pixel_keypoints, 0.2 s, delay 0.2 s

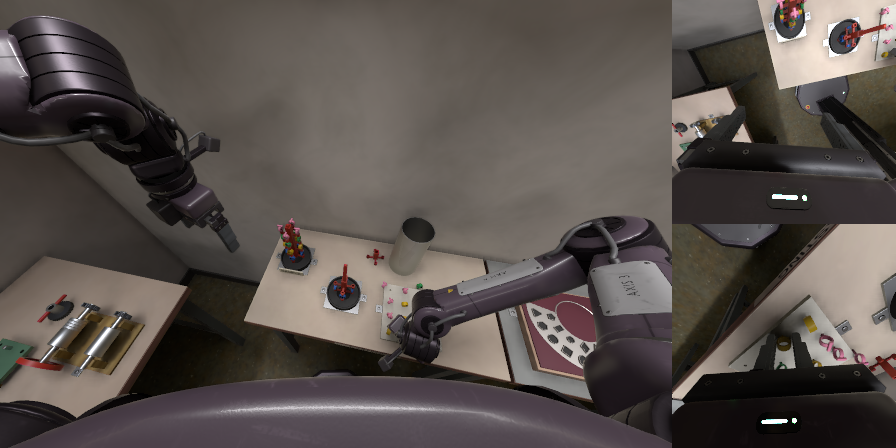R 201 332 667, 12 39 91, -66 -66 37, 23. L -246 17 437, 0 62 78, 87 38 -30, 110. Base. Camera 757, 0 -62 -78

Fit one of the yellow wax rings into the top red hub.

R575669490572671495563656490 L340442499398532500351493499 B500500500
